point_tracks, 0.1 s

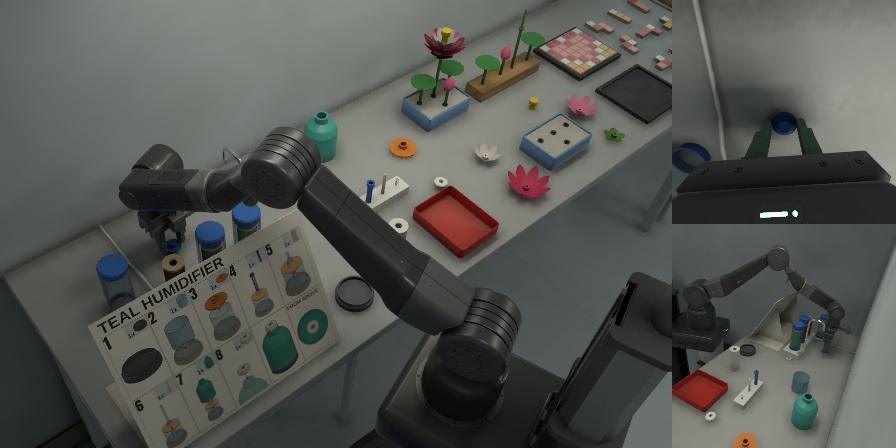R -358 39 1568, -6 66 75, 70 -51 50, 36. Base. Camera 1251, 6 -66 -75
0: (164.3, 203.2, 1.478)
1: (160.3, 247.4, 1.554)
2: (181.3, 234.1, 1.582)
base: (0.000, 0.000, 0.000)

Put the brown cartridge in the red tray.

0: (162.8, 196.7, 1.462)
1: (154.2, 244.6, 1.532)
2: (184.5, 225.5, 1.572)
